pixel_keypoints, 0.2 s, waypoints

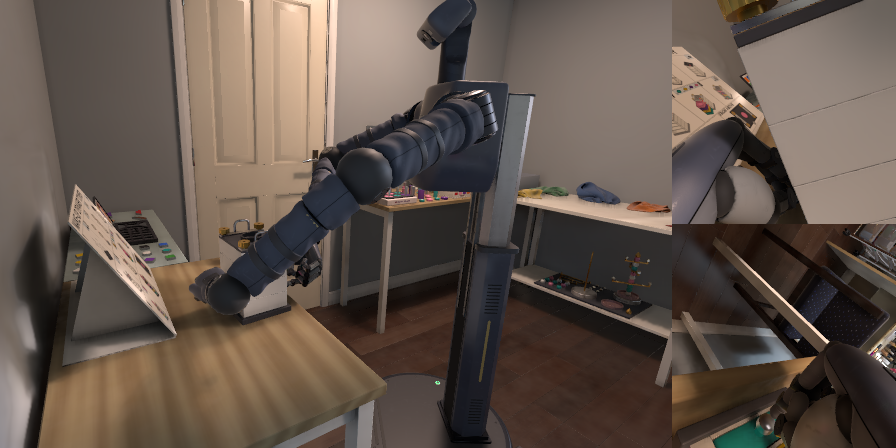R -123 151 958, -65 47 -60, 70 67 -23, 0, tips 21 45 81, 17 48 125, 6 43 74, -10 40 66, -22 38 60. L -260 174 853, -9 63 77, 64 63 -44, 0, tips 15 -41 124, 23 -50 126, 7 -50 125, -10 -41 61, -21 -40 55. Base. Camera 437, 3 -96 -26

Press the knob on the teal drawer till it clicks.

R480550493445583493450591493t499500500i500500500m500500500r500500500l500500501 L381569503391615503387606503t500496499i500502499m500502499r500500500l500500500 B500500500
